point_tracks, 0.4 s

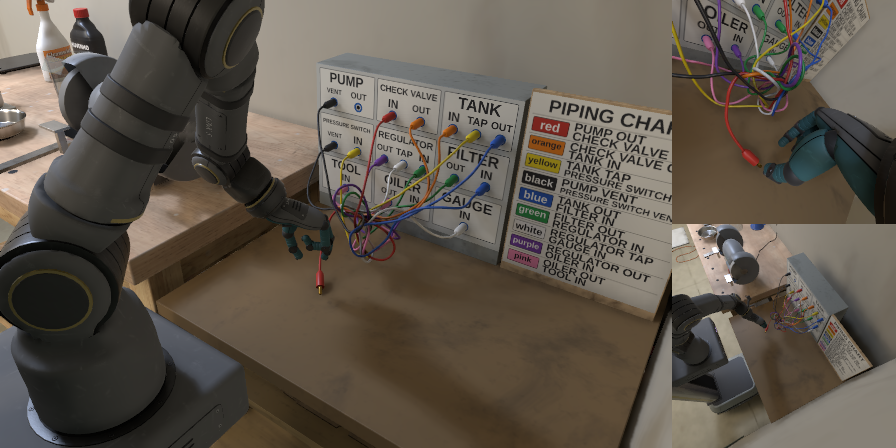R -39 47 848, 7 78 62, 99 1 -13, 16, tips 13 19 104, 13 60 105, 5 36 62. Base. Camera 550, -1 -86 -51
0: (302.2, 190.8, 0.774)
1: (299.2, 252.3, 0.851)
2: (321.8, 252.8, 0.846)
3: (0.013, 0.019, 0.104)
4: (0.013, 0.060, 0.105)
5: (0.005, 0.036, 0.062)
base: (0.000, 0.000, 0.000)

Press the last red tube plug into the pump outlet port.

0: (309.2, 206.4, 0.800)
1: (306.8, 264.8, 0.877)
2: (325.9, 265.0, 0.873)
3: (0.013, 0.021, 0.104)
4: (0.013, 0.056, 0.105)
